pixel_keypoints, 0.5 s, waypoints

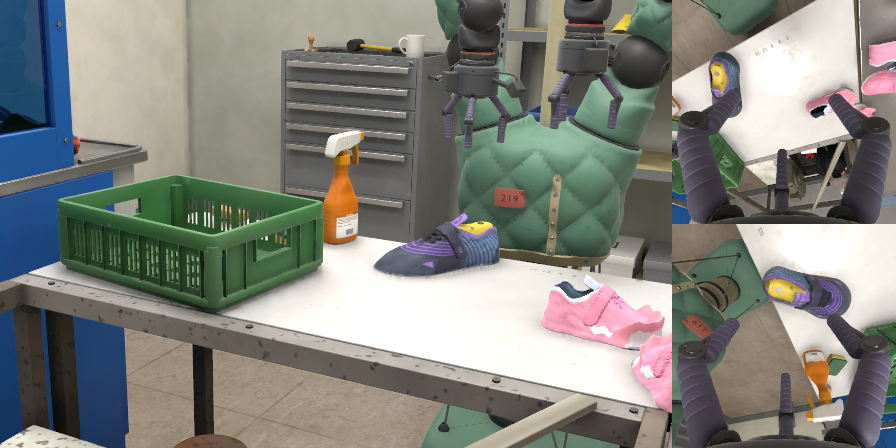R 257 -152 1587, -2 96 26, -28 24 -93, 102. L 408 -166 1432, -2 96 26, 93 12 -36, 102. Camera 488, 2 -97 -26

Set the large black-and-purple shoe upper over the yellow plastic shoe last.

done
